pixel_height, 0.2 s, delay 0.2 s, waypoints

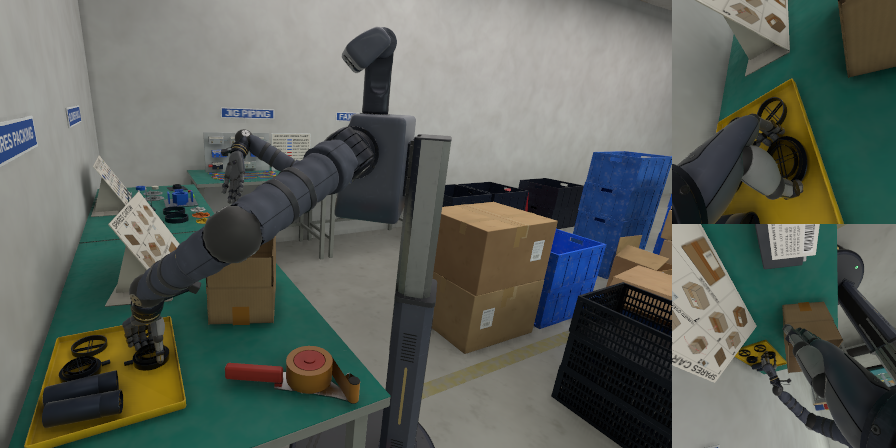R -411 266 1324, -47 10 -88, 39 91 -10, 30, tips 56 104 74, 27 144 97, 4 153 102, -18 145 98, -40 121 88. L -418 599 794, 8 99 -8, 64 -11 -76, 77, tips 15 -5 125, 21 -100 126, 4 -93 126, -13 -92 122, -28 -94 107. Base. Camera 625, 1 30 95, 100 -5 0

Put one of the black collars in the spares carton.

R215176359500500500499t500500500i501499501m500499501r500500500l499503496 L154336062500500500478t500482499i500511501m501509500r500501500l500501501 B500500500
